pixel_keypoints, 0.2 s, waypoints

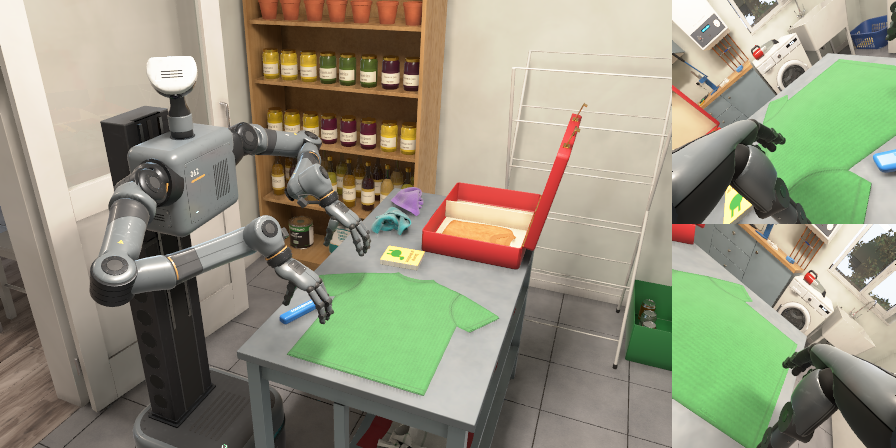R -72 207 1437, 1 90 44, 90 18 -39, 96, tips 17 -13 122, 29 106 123, 6 107 125, -18 107 121. L 26 67 1715, 1 90 43, -90 -18 39, 96, tips 17 13 122, 29 -106 123, 6 -107 125, -18 -107 121. Base. Camera 1748, -2 -90 -44

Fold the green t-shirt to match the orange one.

R469561501450616501491632501t500501500i500499500m500499500r500499500 L507479502t500499500i500501500m500501500r500501500 B500500500
